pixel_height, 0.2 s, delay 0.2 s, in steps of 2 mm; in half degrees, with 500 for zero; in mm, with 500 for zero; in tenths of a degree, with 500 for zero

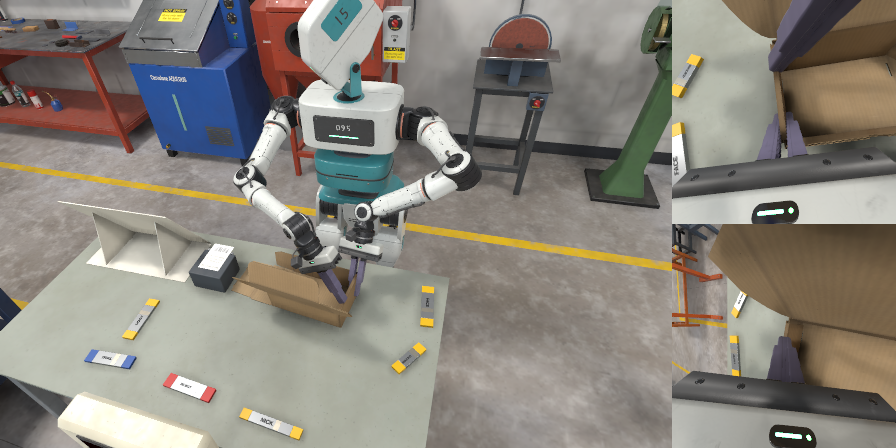R -50 976 760, 43 85 -31, -79 51 32, 0. L -14 1033 830, -20 86 -48, -92 0 39, 9. Base. Camera 1869, -5 67 74, 100 7 0

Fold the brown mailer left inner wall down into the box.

R341303430504500504502 L353292412500500499499 B500500500
